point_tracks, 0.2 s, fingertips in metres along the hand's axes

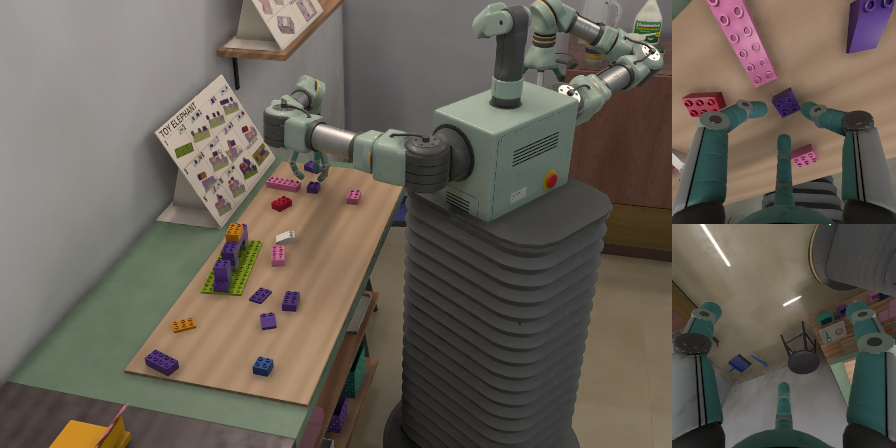R 555 -349 2115, 3 85 52, -96 17 -23, 142, tips 0 -82 147, 71 41 147, -71 41 147. L -65 -141 2136, 2 85 52, 27 -51 82, 45, tips 0 30 146, 27 -15 146, -27 -15 147. Base. Camera 1056, -3 -85 -52
0: (541.4, 54.0, 2.052)
1: (562.6, 92.2, 2.134)
2: (509.8, 100.1, 2.096)
3 thumb: (0.000, -0.082, 0.147)
4 index: (0.071, 0.041, 0.147)
5 middle: (-0.071, 0.041, 0.147)
10: (309.7, 132.6, 2.073)
11: (314.9, 166.9, 2.162)
12: (308.0, 177.5, 2.109)
13 thumb: (0.000, 0.030, 0.146)
14 index: (0.027, -0.015, 0.146)
15 middle: (-0.027, -0.015, 0.147)
base: (0.000, 0.000, 0.000)

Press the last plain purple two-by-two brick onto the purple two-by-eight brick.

0: (541.4, 54.0, 2.053)
1: (562.6, 92.2, 2.134)
2: (509.8, 100.1, 2.097)
10: (309.7, 133.0, 2.073)
11: (314.9, 167.2, 2.163)
12: (308.0, 177.8, 2.109)
